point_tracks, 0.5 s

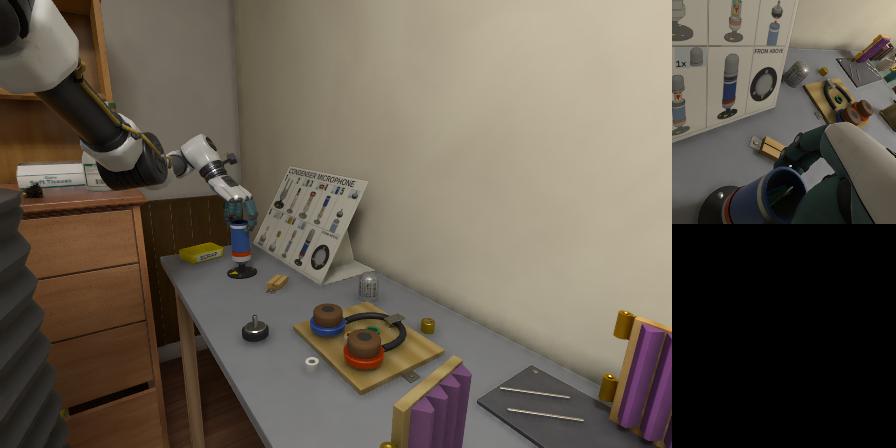R -260 4 984, -2 97 26, 91 12 -40, 45, tips 15 16 125, 24 76 126, 6 76 126, -10 43 56, -22 42 51. Base. Camera 402, 2 -97 -26
0: (236.6, 180.5, 0.953)
1: (229.4, 223.2, 0.997)
2: (248.7, 226.1, 0.972)
3: (0.015, 0.016, 0.125)
4: (0.024, 0.076, 0.126)
5: (0.006, 0.076, 0.126)
6: (-0.010, 0.043, 0.056)
7: (-0.022, 0.042, 0.051)
base: (0.000, 0.000, 0.000)

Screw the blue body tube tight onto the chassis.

0: (236.6, 180.5, 0.953)
1: (224.8, 225.9, 0.969)
2: (252.3, 223.5, 0.998)
3: (0.014, 0.012, 0.125)
4: (0.024, 0.080, 0.126)
5: (0.006, 0.081, 0.126)
6: (-0.009, 0.041, 0.060)
7: (-0.021, 0.040, 0.054)
